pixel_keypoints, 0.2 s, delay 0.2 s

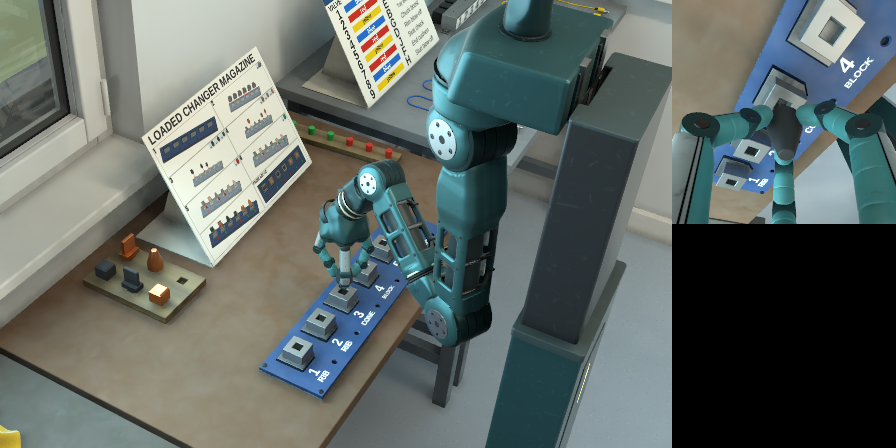R 16 94 1759, 0 82 57, 88 28 -39, 26, tips 0 -20 151, 18 11 151, -19 11 151. Base. Camera 1264, 5 -77 -63

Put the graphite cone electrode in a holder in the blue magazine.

R509506503500577503514586506t500516492i479488488m521487488 B500500500
